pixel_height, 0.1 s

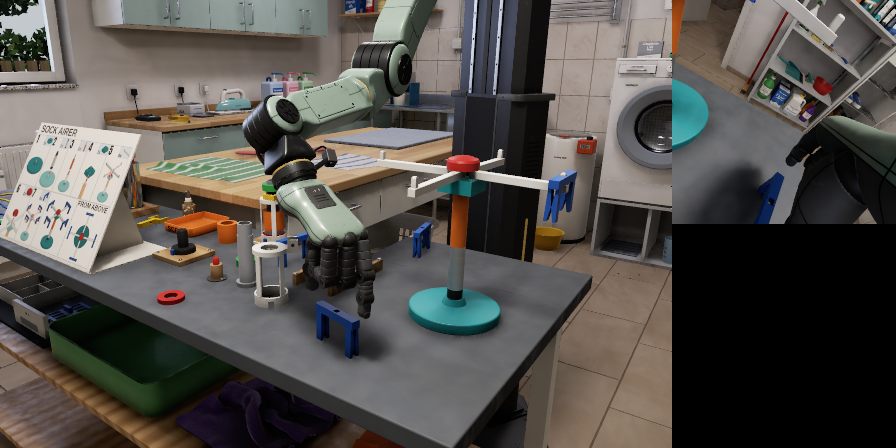R 0 315 715, 0 100 0, 63 0 -78, 67, tips 19 -2 148, 20 115 150, 8 52 89, -13 48 80. Base. Camera 402, 0 28 96, 100 0 0

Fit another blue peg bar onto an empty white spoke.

R336292086500500500499t500500500i500500499m500500500r500500499
